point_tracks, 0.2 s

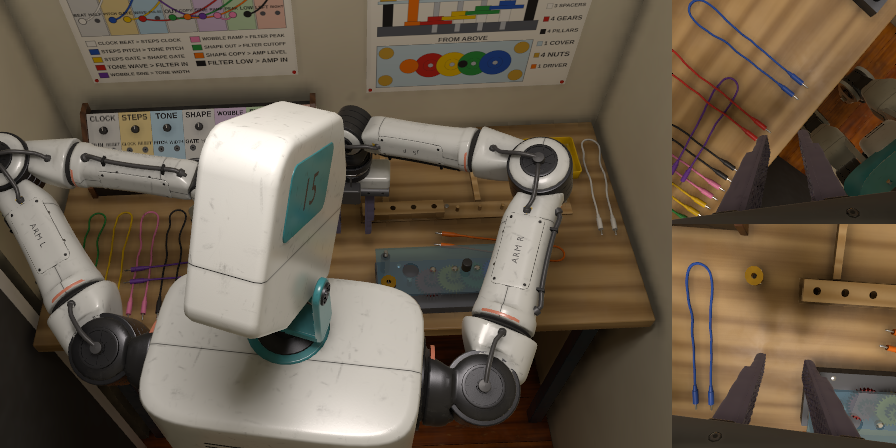R 32 2 1308, 3 58 81, 100 2 -6, 45. L -162 90 1197, 3 57 82, 75 53 -40, 36. Base. Camera 1178, -3 -57 -82
0: (351.1, 184.1, 1.211)
1: (334.8, 223.9, 1.310)
2: (369.4, 224.6, 1.306)
10: (229.6, 237.1, 1.098)
11: (251.8, 284.8, 1.186)
12: (229.4, 266.6, 1.208)
base: (0.000, 0.000, 0.000)

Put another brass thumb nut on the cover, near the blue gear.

0: (337.2, 168.7, 1.247)
1: (322.2, 207.9, 1.348)
2: (355.9, 208.6, 1.344)
10: (229.5, 237.1, 1.098)
11: (251.8, 284.8, 1.186)
12: (229.4, 266.6, 1.208)
